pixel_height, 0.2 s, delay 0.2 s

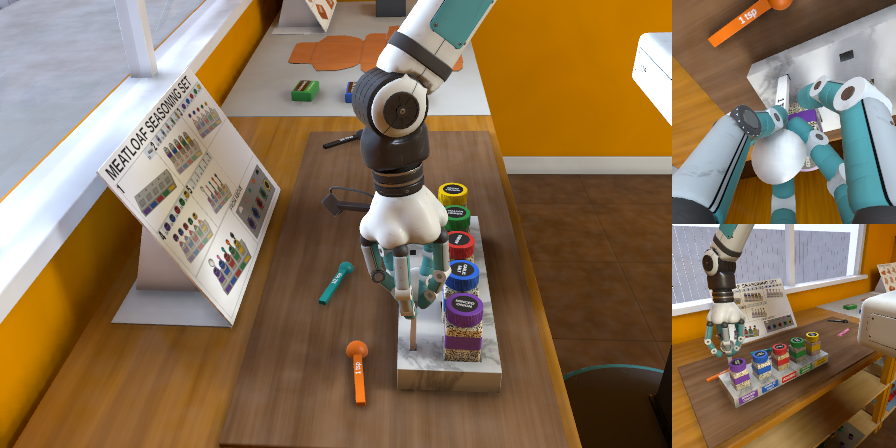R 74 528 669, 11 99 -11, 99 -9 12, 5, tips 0 -9 148, 29 -9 147, 6 8 147, -8 10 148, -29 -10 146. Base. Camera 660, -2 53 85, 100 4 0

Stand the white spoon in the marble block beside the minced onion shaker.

R411298125500500500495t500504498i500500500m496496497r505494496l500500500 B500500500
